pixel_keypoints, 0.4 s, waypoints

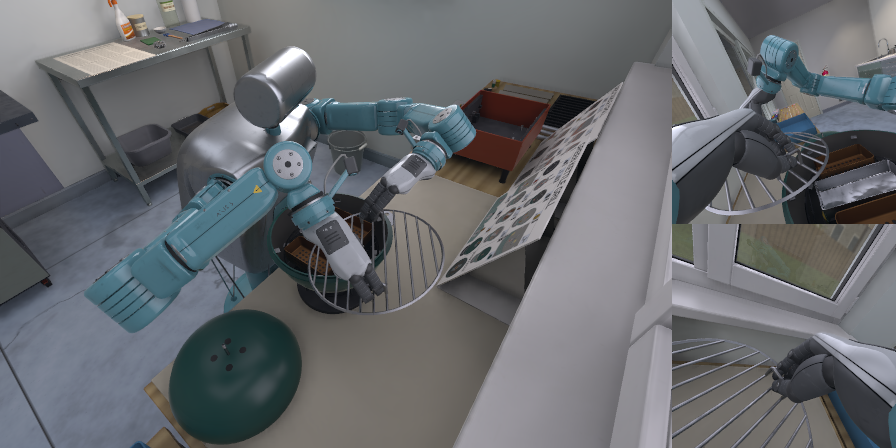R 53 99 532, 39 65 65, 31 57 -76, 0, tips 16 43 123, 23 56 125, 5 49 123. L 69 -20 653, -49 72 49, 44 -29 85, 0, tips 17 -42 123, 24 -60 125, 6 -46 123. Base. Camera 1492, -5 -73 -68

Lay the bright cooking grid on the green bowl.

R494509527523577517526590517t497511495i500496498m500497499 L571404507537475516533479510t500488495i498509497m499503498 B500500500
